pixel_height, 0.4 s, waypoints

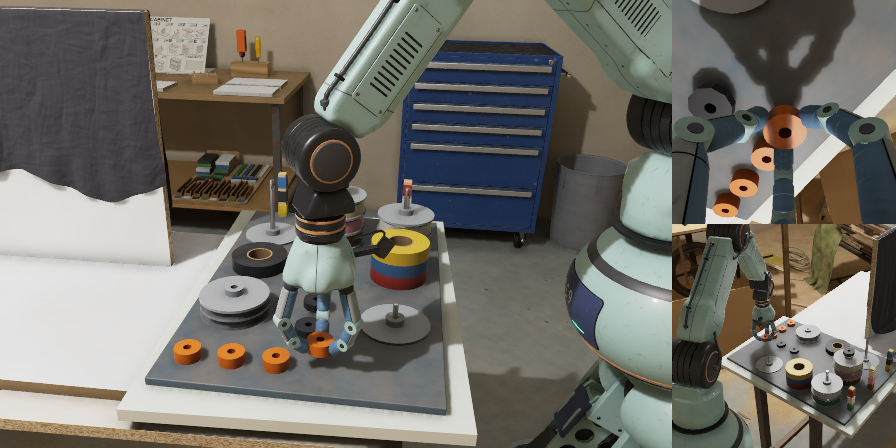R -13 449 645, 1 100 0, -9 0 -100, 29, tips 0 -22 146, 20 11 146, -20 11 146. Base. Camera 554, 1 41 91, 100 -2 0

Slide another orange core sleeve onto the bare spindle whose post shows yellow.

R303270150500508500486t500509497i486493494m512494495
